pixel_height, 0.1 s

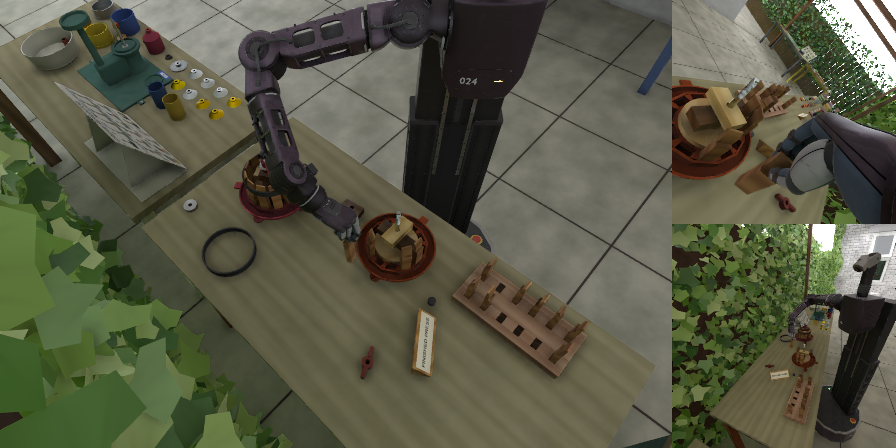R -30 868 538, 12 98 -17, 92 -18 -34, 4, tips 13 31 104, 19 47 105, 5 47 105, -9 35 47, -18 35 43. Base. Camera 1082, -5 83 55, 100 7 0

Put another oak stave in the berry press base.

R350217196497493498496t502514495i499492497m500494497r500500500l500500500 B500500500
